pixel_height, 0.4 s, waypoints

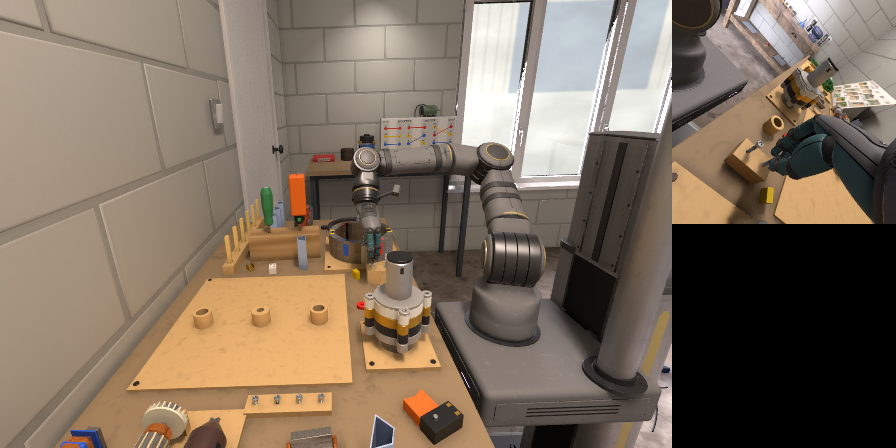R 74 318 699, 0 100 0, -4 0 -100, 2, tips 13 32 105, 20 47 106, 6 47 105. Base. Camera 383, -1 33 94, 100 3 0

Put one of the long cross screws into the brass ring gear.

R372232120500500500498t500505499i500498499m500499499 B500500500
